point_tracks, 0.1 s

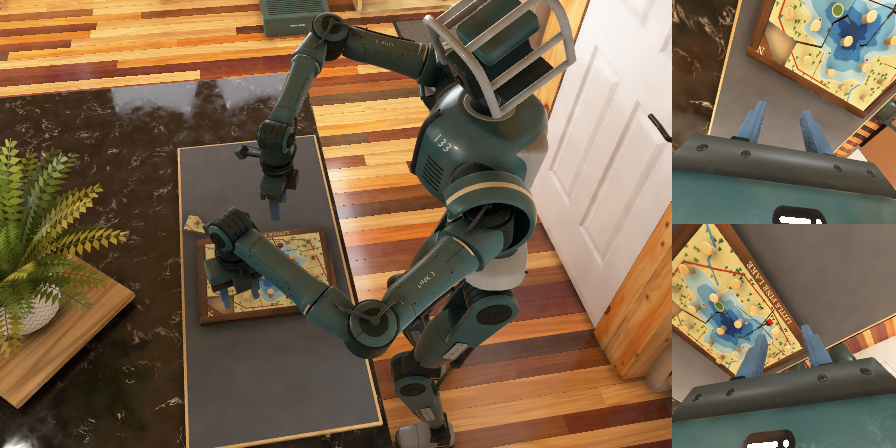R -131 -41 1505, -3 66 75, 20 -73 65, 48. L -191 146 1320, -2 66 75, 91 -29 28, 48. Base. Camera 1236, 2 -66 -75
0: (275.7, 167.3, 1.415)
1: (274.0, 216.0, 1.483)
2: (281.5, 194.8, 1.527)
10: (234.2, 258.8, 1.229)
11: (255.9, 290.2, 1.330)
12: (223.3, 301.2, 1.310)
base: (0.000, 0.000, 0.000)

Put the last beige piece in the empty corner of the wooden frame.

0: (278.8, 154.7, 1.422)
1: (281.5, 203.7, 1.491)
2: (280.7, 182.3, 1.535)
10: (234.3, 258.8, 1.229)
11: (255.9, 290.2, 1.330)
12: (223.3, 301.2, 1.310)
